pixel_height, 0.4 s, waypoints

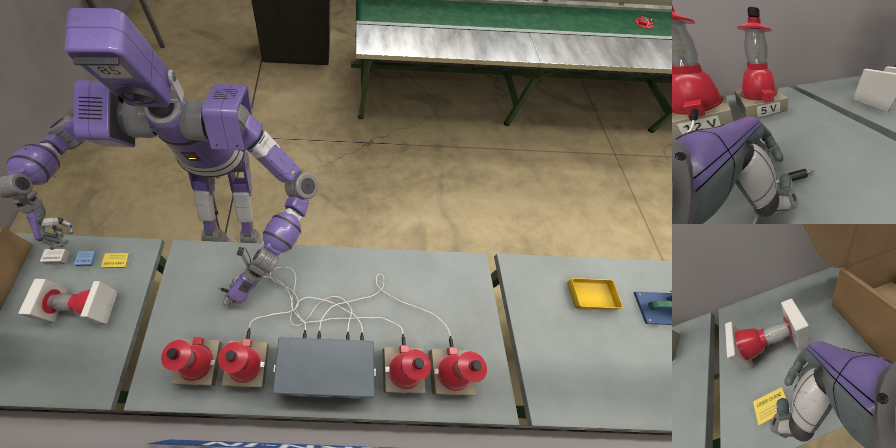R -870 1082 518, 70 72 0, -50 48 -72, 11, tips 17 28 106, 17 66 108, 6 43 74, -10 40 66. L -354 1234 381, -55 82 17, 30 0 95, 12, tips 18 -28 106, 17 -66 107, 7 -43 74, -10 -40 66. Base. Camera 1254, 3 88 48, 100 -3 0

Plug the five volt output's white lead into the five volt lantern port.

R071237172500500500501t500500500i500500500m500500500r500500500 L225291000500500500501t500500500i500499500m500501500r500500500 B500500500
